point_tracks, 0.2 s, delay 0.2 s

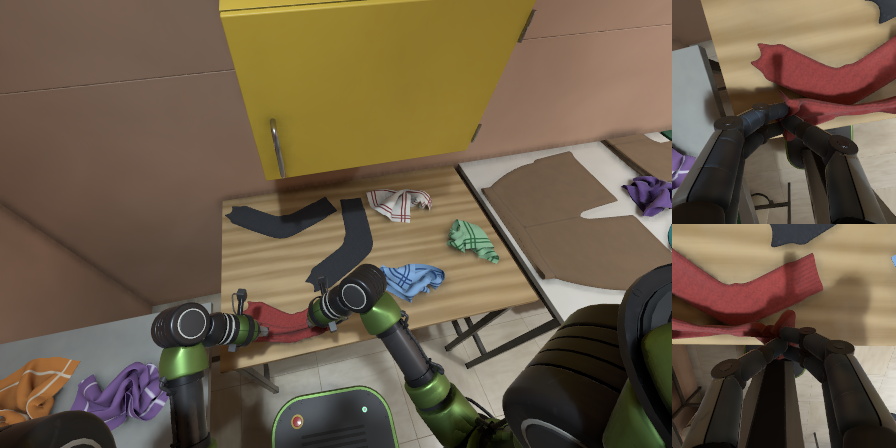R -21 244 736, -2 46 89, 95 -27 16, 0, tips 0 -5 142, 12 5 144, -12 4 144. L -213 264 721, -4 35 94, 100 10 1, 0, tips 0 6 142, 12 -4 144, -12 -5 144. Base. Head -9 54. Camera 1622, 0 -58 -81
0: (326.6, 309.1, 0.630)
1: (323.0, 319.9, 0.734)
2: (330.5, 317.3, 0.737)
3: (0.000, -0.005, 0.142)
4: (0.012, 0.005, 0.144)
5: (-0.012, 0.004, 0.144)
10: (236.3, 328.7, 0.609)
11: (253.6, 329.2, 0.722)
12: (245.6, 328.4, 0.721)
13: (0.000, 0.006, 0.142)
14: (0.012, -0.004, 0.144)
15: (-0.012, -0.005, 0.144)
base: (0.000, 0.000, 0.000)
head: (-0.152, 0.951)

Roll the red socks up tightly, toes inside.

0: (326.7, 308.0, 0.649)
1: (323.2, 319.5, 0.753)
2: (330.5, 317.0, 0.756)
3: (0.000, 0.019, 0.127)
4: (0.012, -0.014, 0.133)
5: (-0.012, -0.015, 0.133)
10: (238.3, 326.2, 0.629)
11: (255.1, 328.5, 0.740)
12: (247.3, 327.8, 0.740)
13: (0.000, -0.018, 0.126)
14: (0.012, 0.014, 0.133)
15: (-0.012, 0.014, 0.133)
head: (-0.152, 0.949)
